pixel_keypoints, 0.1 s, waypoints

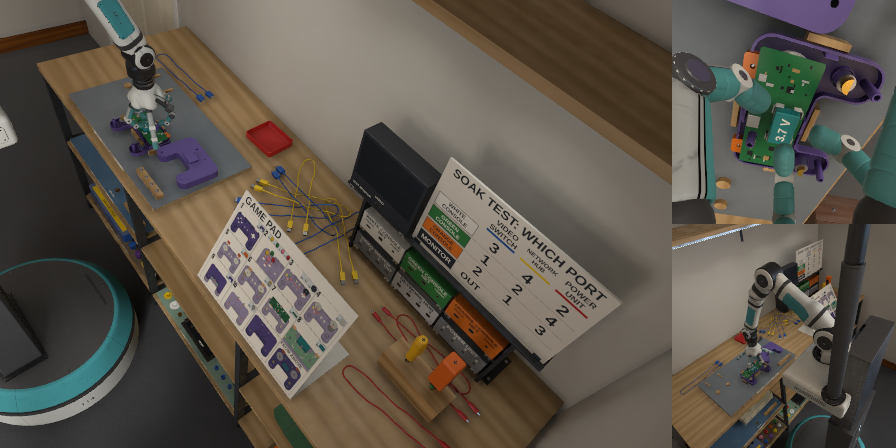R -579 -315 1531, -15 61 78, -99 -7 -14, 42, tips 0 -29 133, 113 -36 129, 17 23 133, -17 23 133, -112 -36 129. Base. Camera 1983, 17 -61 -78

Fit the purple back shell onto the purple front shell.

R321310494332363487320351501t500500500i500500500m500500500r500500500l501500500 B500500500
